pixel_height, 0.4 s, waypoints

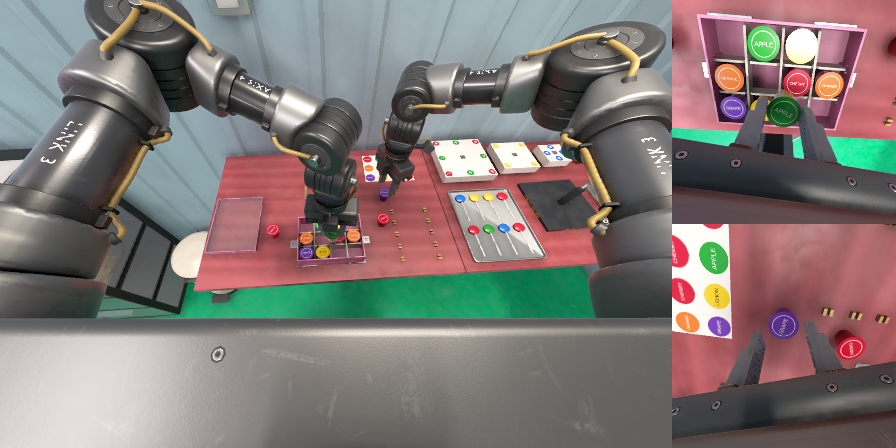R 154 533 446, 0 100 0, 42 0 -91, 45. L -9 503 273, 0 100 0, 100 0 -9, 36. Base. Head 0 60. Camera 598, 0 86 51, 100 0 0

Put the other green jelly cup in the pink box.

R386185065 L338242088500452500499 B500500500
